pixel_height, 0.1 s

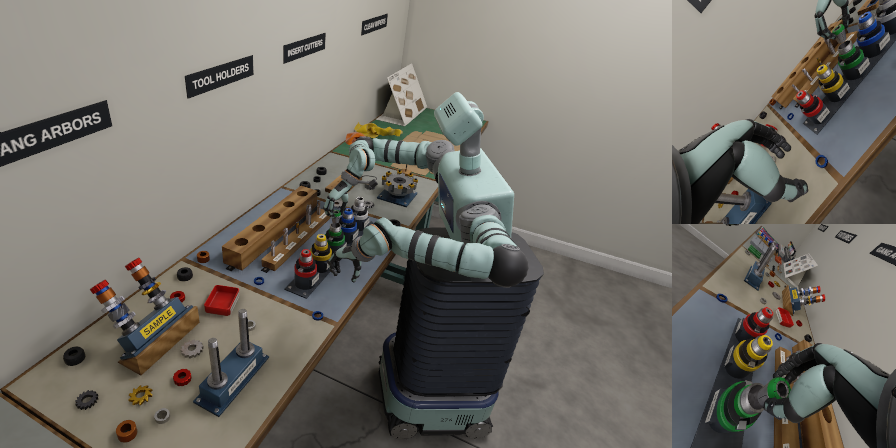R 49 834 1349, 0 100 0, -85 0 -53, 24, tips 13 20 104, 21 56 106, 5 58 105. L 72 799 978, 0 100 1, 83 0 -55, 40, tips 13 -13 105, 20 -66 105, 5 -66 106. Base. Camera 1002, 3 55 84, 100 -6 0

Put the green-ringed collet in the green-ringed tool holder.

R335213164500500500485t502517495i498490497m500492497 L344274202500500500499t500500500i500500500m500500500
